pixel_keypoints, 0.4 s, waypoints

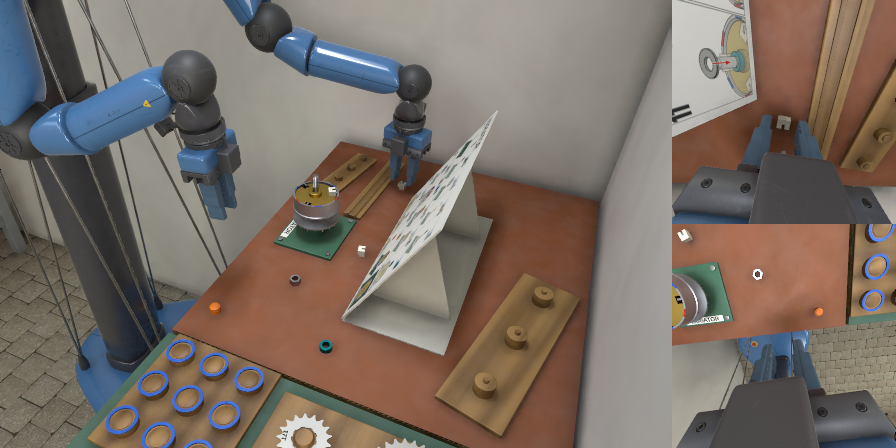R -188 -30 889, 8 79 61, -36 59 -72, 24. L 153 -109 1221, -1 79 62, -83 -35 43, 31. Base. Camera 704, 1 -79 -62

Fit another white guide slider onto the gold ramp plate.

R370376501393461500380483500 L570366508556430507574441507 B500500500
